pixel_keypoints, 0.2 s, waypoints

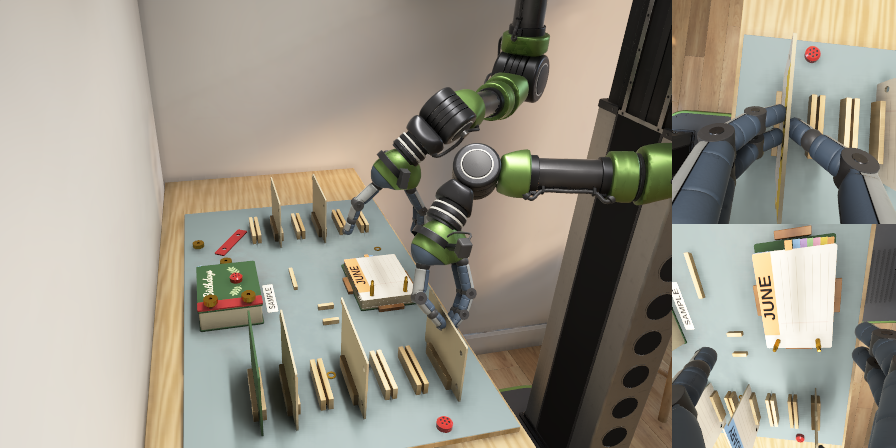R 89 8 1063, -16 88 44, 96 4 27, 119, tips 0 -69 146, 12 68 146, -12 68 146. L 172 148 886, 9 100 2, -97 10 -21, 0, tips 0 9 145, 12 -6 147, -12 -6 146. Base. Camera 1484, 1 -88 -48

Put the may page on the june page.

R560416500510503499582507501t500500500i500500500m500500500 L603508490t500482491i500517492m500513493 B500500500
